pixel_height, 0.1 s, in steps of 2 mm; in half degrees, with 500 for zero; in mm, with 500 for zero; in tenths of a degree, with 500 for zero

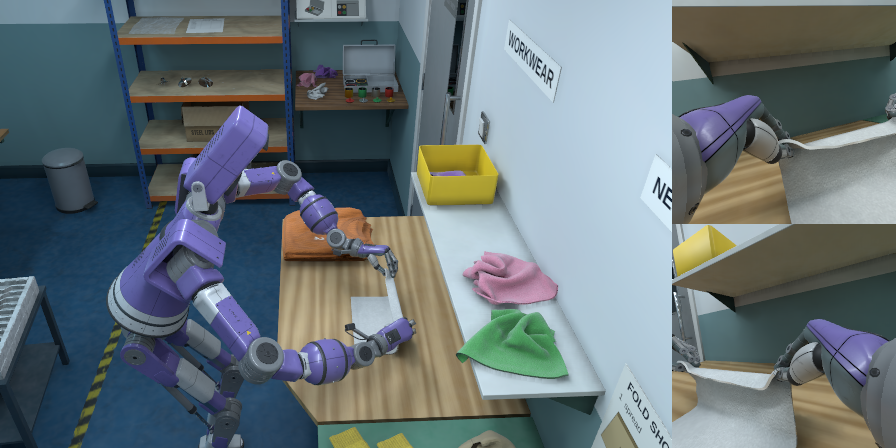R 210 1244 1309, 30 53 79, 84 -54 4, 0, tips 13 40 125, 22 50 126, 6 53 126, -13 47 121. L 195 1247 1548, 53 69 -50, -81 59 -4, 0, tips 16 -38 125, 21 -50 126, 6 -50 125, -13 -47 122. Base. Camera 2141, 0 56 83, 100 -1 0

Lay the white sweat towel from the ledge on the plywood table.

R395323448498501499500t508543475i496475486m499485492r500501500 L384274447503498500500t505458475i497527486m498511493r500499500
